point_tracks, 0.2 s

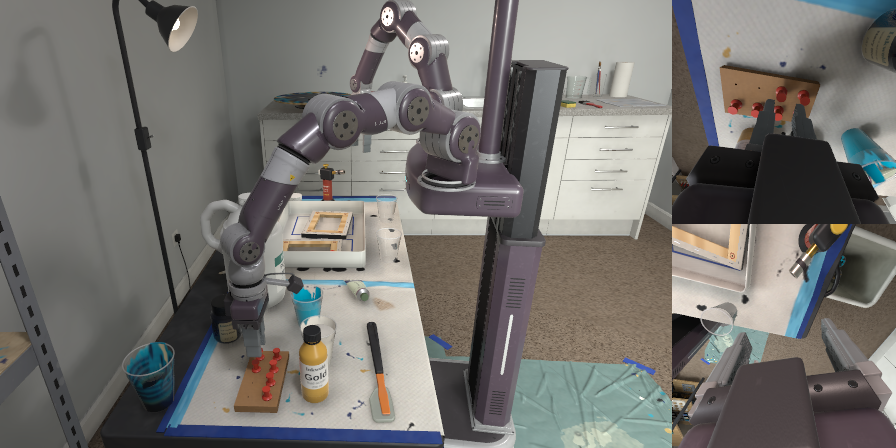R 91 -292 1659, 1 91 41, -38 -38 84, 94. L -159 239 881, 3 91 41, 6 -41 91, 25. Base. Camera 648, -2 -91 -41
0: (359.8, 112.2, 1.610)
1: (366.2, 148.4, 1.611)
2: (353.1, 141.4, 1.708)
10: (248.1, 292.6, 0.832)
11: (257.4, 336.4, 0.902)
12: (252.3, 351.5, 0.861)
base: (0.000, 0.000, 0.000)

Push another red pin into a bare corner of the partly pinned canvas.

0: (359.8, 112.2, 1.610)
1: (366.3, 148.4, 1.612)
2: (353.2, 141.4, 1.708)
10: (246.9, 300.3, 0.832)
11: (255.6, 344.0, 0.901)
12: (250.4, 359.3, 0.860)
